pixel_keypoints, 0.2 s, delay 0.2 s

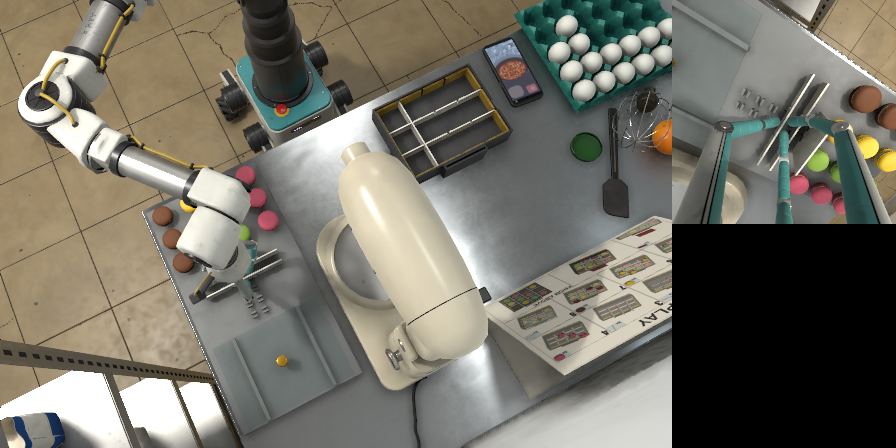R -186 105 1181, 3 28 96, -46 -85 26, 15, tips 0 -14 200, 12 7 199, -13 7 200. Base. Camera 1189, -3 -28 -96

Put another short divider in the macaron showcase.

R395559503409587503404569502t500503500i499499500m503499500 B500500500
